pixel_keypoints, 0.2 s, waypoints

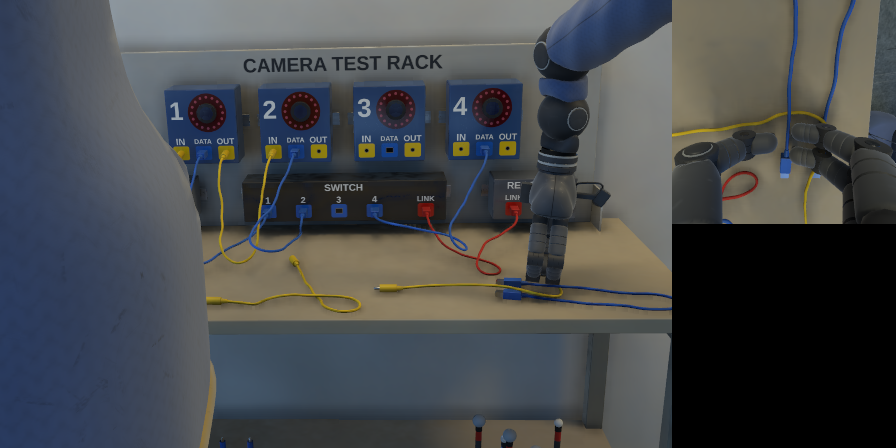R 334 86 1275, -5 96 29, -26 26 -93, 14, tips 0 -19 159, 15 18 160, -15 18 160. Camera 1294, -3 -95 -30

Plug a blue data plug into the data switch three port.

R714475499703575502702588498t500500500i500500500m500500500
